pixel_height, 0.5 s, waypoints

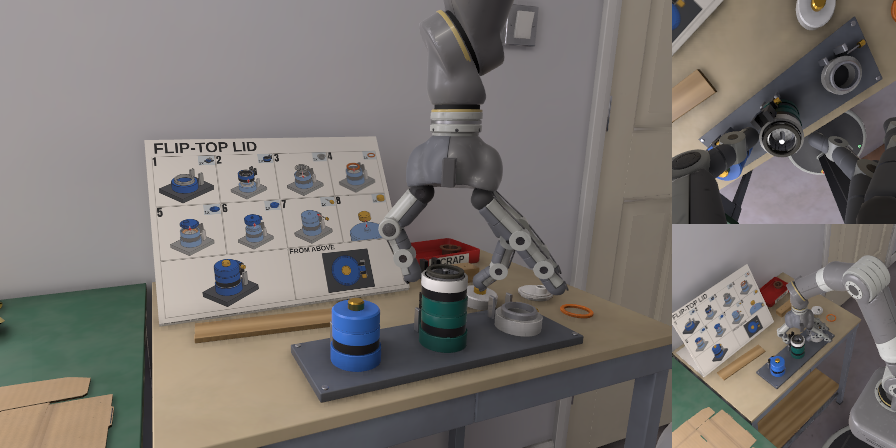R 142 196 568, 0 100 0, 95 0 -32, 64, tips 0 -45 170, 30 123 158, 0 42 172, -30 123 158. Base. Camera 303, 0 22 97, 100 0 0

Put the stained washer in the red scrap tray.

R447260124499501497486t500506492i500501499m500492488r500501499 B500500500
